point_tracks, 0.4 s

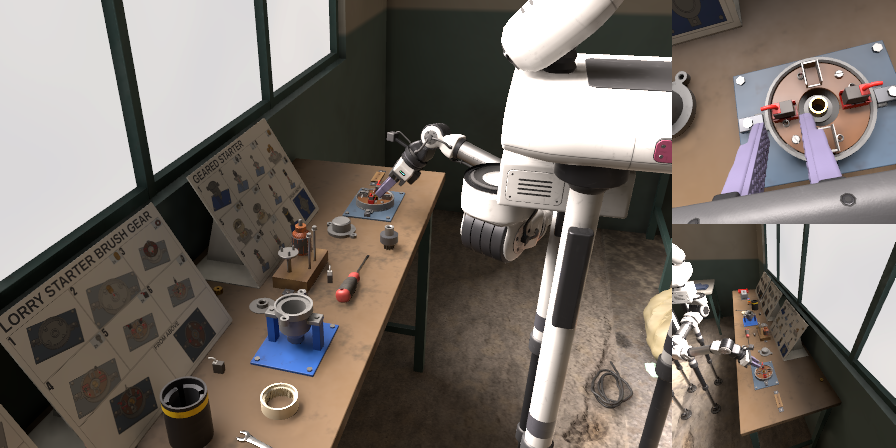R 129 -95 1728, -59 60 54, 31 -45 84, 28. Base. Camera 793, -3 -88 -47
0: (409.3, 161.1, 1.663)
1: (379.0, 192.6, 1.708)
2: (383.2, 185.7, 1.748)
base: (0.000, 0.000, 0.000)

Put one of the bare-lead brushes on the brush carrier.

0: (411.8, 158.3, 1.658)
1: (381.3, 189.9, 1.702)
2: (385.5, 183.1, 1.743)
